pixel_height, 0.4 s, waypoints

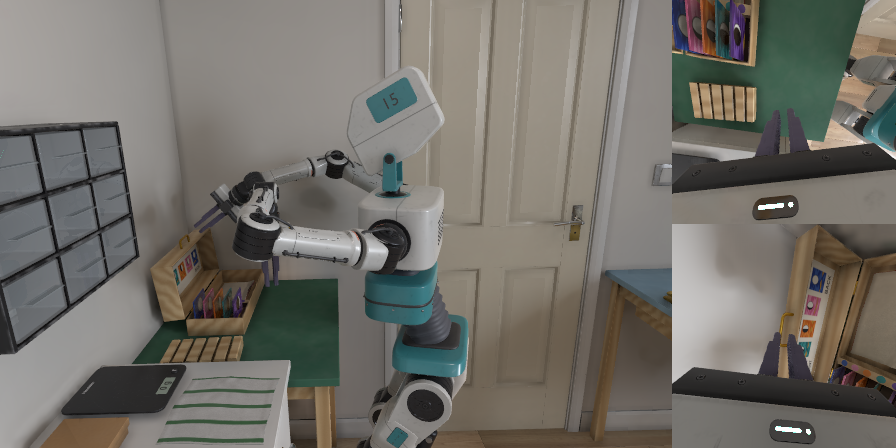R -483 396 1455, -80 59 11, 59 80 1, 14. L -200 483 1161, -2 100 5, 96 0 30, 14. Base. Camera 700, -1 27 96, 100 3 0

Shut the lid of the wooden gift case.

R192230291500499503500 L273282225495494499500 B500500500
